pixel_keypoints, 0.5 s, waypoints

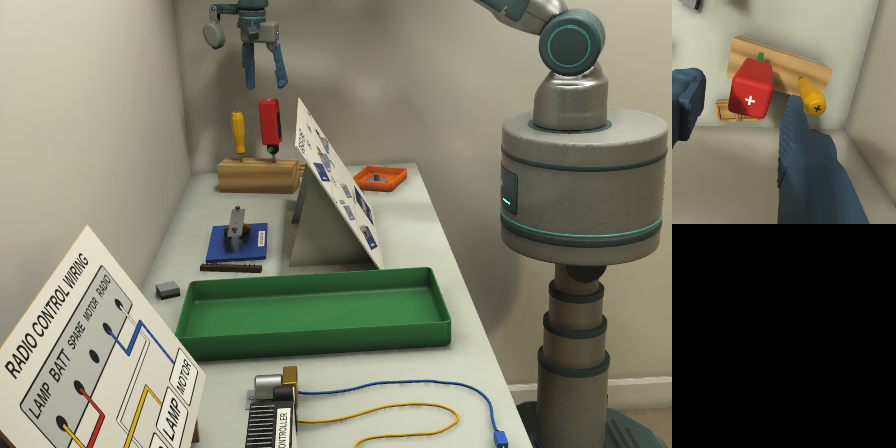R -197 -334 2120, -1 94 35, -98 -8 18, 62. Base. Camera 657, -5 -94 -34

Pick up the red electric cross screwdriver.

R416215507436290506404290507 B500499500
